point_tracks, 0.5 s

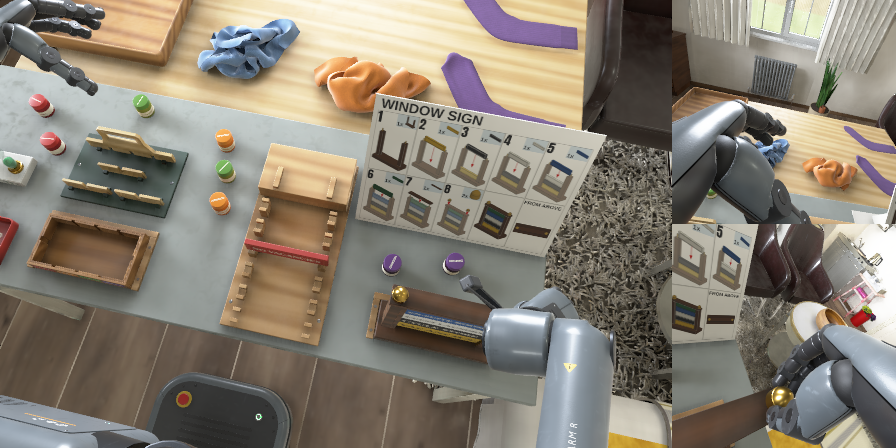R 296 150 776, 0 38 93, 89 -43 17, 18, tips 16 29 123, 25 63 124, 6 64 124, -13 40 66. L -333 -234 671, 74 16 66, 14 91 -38, 96, tips 17 13 122, 29 -106 123, 6 -107 125, -18 -107 121. Base. Camera 1858, 0 -36 -93
0: (555.8, 301.1, 0.665)
1: (514.3, 324.4, 0.773)
2: (534.1, 313.2, 0.780)
3: (0.016, 0.029, 0.123)
4: (0.025, 0.063, 0.124)
5: (0.006, 0.064, 0.124)
6: (-0.013, 0.040, 0.066)
10: (-18.3, 9.8, 0.592)
11: (86.3, 84.0, 0.648)
12: (90.7, 17.1, 0.693)
13: (0.017, 0.013, 0.122)
14: (0.029, -0.106, 0.123)
15: (0.006, -0.107, 0.125)
16: (-0.018, -0.107, 0.121)
base: (0.000, 0.000, 0.000)

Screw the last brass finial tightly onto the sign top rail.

0: (557.8, 300.2, 0.665)
1: (519.3, 314.9, 0.778)
2: (532.6, 321.7, 0.774)
3: (0.020, 0.057, 0.113)
4: (0.024, 0.048, 0.119)
5: (0.006, 0.052, 0.119)
6: (-0.013, 0.040, 0.060)
10: (-18.7, 9.8, 0.592)
11: (85.9, 83.9, 0.648)
12: (90.4, 17.1, 0.693)
